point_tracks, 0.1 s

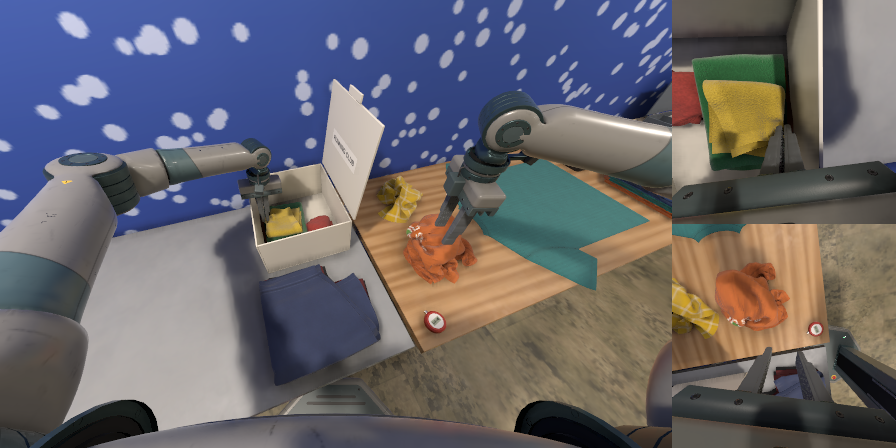R 260 16 535, 0 66 75, 0 75 -66, 44. L -263 -25 830, -12 68 72, -91 22 -36, 3. Base. Head 0 49. Camera 692, 0 -66 -75
0: (466.1, 191.2, 0.444)
1: (439.7, 219.6, 0.556)
2: (448.3, 240.5, 0.514)
10: (260.2, 190.8, 0.744)
11: (261.0, 216.9, 0.826)
12: (267.3, 215.6, 0.835)
base: (0.000, 0.000, 0.000)
head: (0.002, 0.850)

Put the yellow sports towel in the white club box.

0: (466.2, 191.2, 0.444)
1: (439.7, 219.6, 0.556)
2: (448.4, 240.5, 0.514)
10: (260.1, 188.2, 0.739)
11: (261.1, 214.7, 0.821)
12: (267.0, 213.6, 0.829)
head: (0.002, 0.849)
